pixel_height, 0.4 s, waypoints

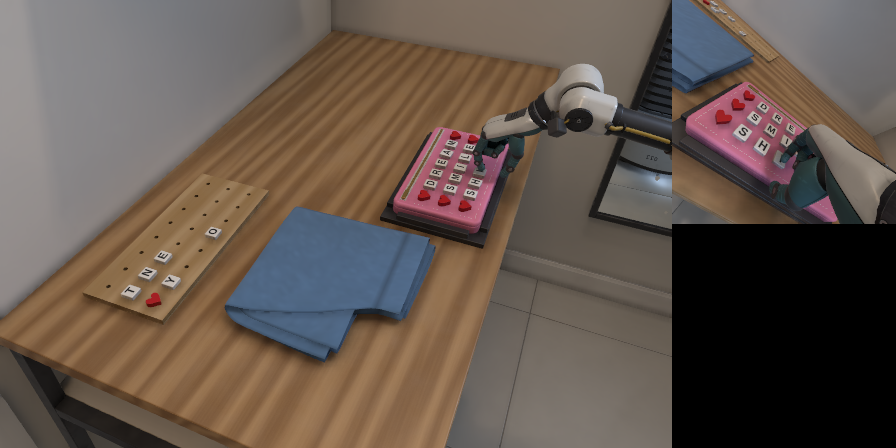R 317 646 926, -5 100 2, -92 -5 39, 17, tips 15 24 124, 15 68 124, 7 44 74, -10 40 66, -21 39 59. Base. Camera 710, 0 65 76, 100 0 0

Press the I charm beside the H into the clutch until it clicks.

R494168062498500496501t499500500i500502502m500500499r500500499l500500500 B500500500
